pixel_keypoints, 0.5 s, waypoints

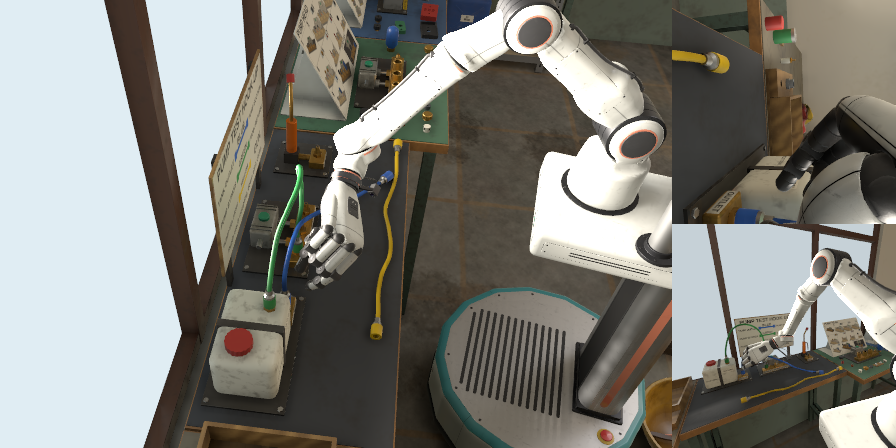R -57 102 1306, -66 72 19, 41 56 -72, 18, tips 21 39 176, 22 95 178, 9 62 105, -14 57 94, -30 55 85. Camera 1115, 4 -69 -72

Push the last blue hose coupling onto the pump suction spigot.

R545493506504525535501541534t500500500i500500500m499501500r500500500l500500500
